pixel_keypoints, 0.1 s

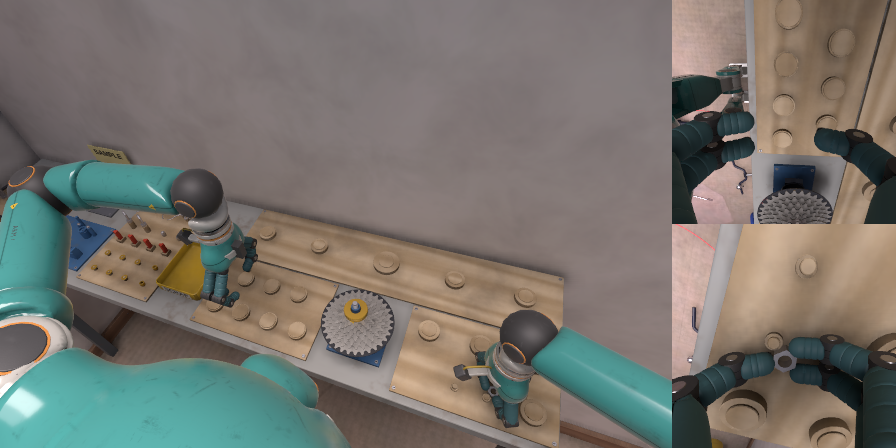R 280 302 703, 10 65 76, -8 -75 65, 10, tips 0 -16 128, 12 12 130, -12 12 130. L -182 112 746, 8 67 74, 37 -71 60, 45, tips 0 32 130, 12 -30 131, -12 -31 131. Base. Camera 749, -10 -66 -74

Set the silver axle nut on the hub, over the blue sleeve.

R670714496658762498653740494t500502500i500499500m500499500 L385527500413565503394610498t500501500i500499500m500500500 B500500500
